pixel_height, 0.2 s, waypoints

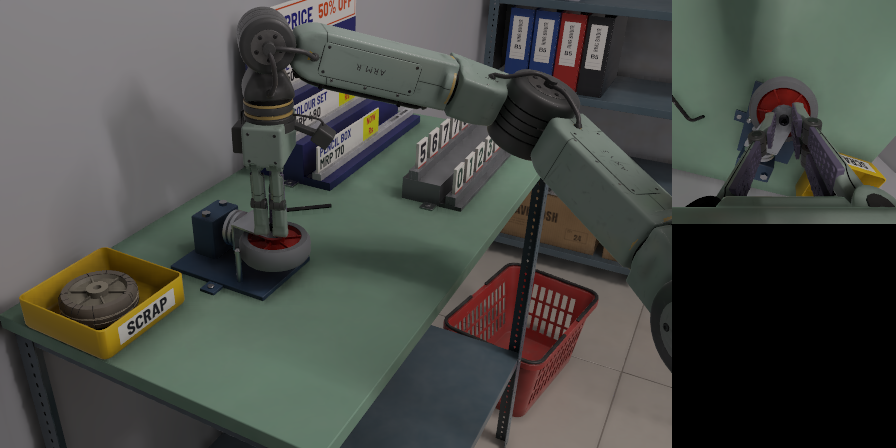R -86 463 861, 0 100 1, -17 0 -99, 20. Base. Camera 559, 0 48 88, 100 0 0

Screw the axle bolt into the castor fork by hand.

R272216098500503500488 B500500500
